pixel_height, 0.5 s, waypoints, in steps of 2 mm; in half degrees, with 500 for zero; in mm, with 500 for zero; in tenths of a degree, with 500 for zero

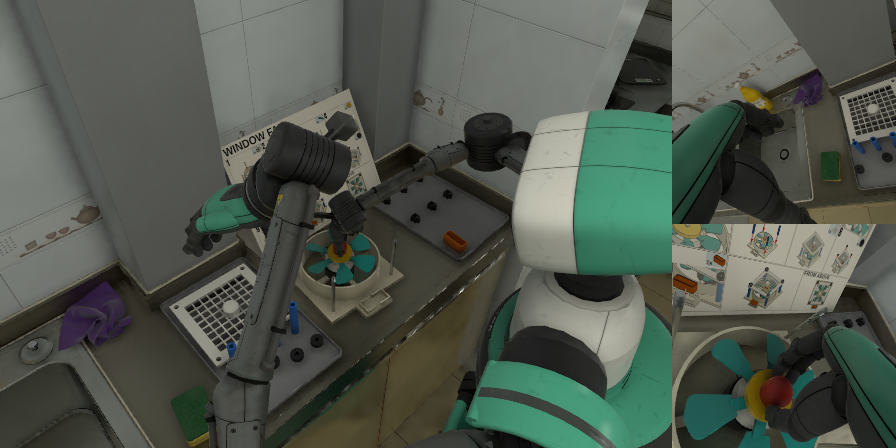R 13 845 827, -1 100 -1, 4 1 100, 28, tips 13 25 125, 24 67 125, 6 67 125, -10 43 56, -22 42 51. L -108 472 446, 0 100 0, 87 0 -49, 96, tips 15 12 123, 21 -106 124, 4 -106 125, -13 -107 122, -28 -104 102. Base. Camera 1719, 0 69 73, 100 -1 0

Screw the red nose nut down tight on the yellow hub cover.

R339244437500403501507t500497500i500503500m500504500r500499502l500499501 B500500500
